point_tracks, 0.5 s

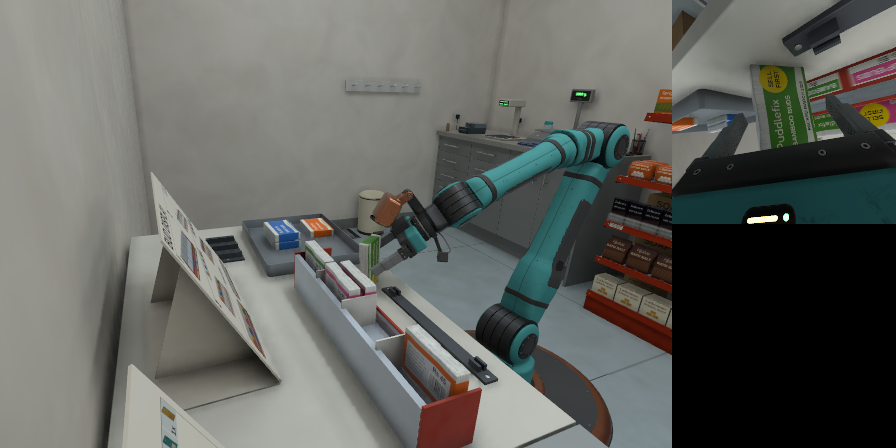R 90 81 954, -81 56 19, 1 33 -94, 110. Base. Camera 455, 3 -94 -33
0: (416.7, 229.3, 0.931)
1: (370.8, 246.9, 1.015)
2: (376.2, 270.0, 0.893)
base: (0.000, 0.000, 0.000)

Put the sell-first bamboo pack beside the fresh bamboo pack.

0: (411.0, 222.1, 0.958)
1: (363.4, 246.5, 1.015)
2: (385.2, 268.5, 0.899)
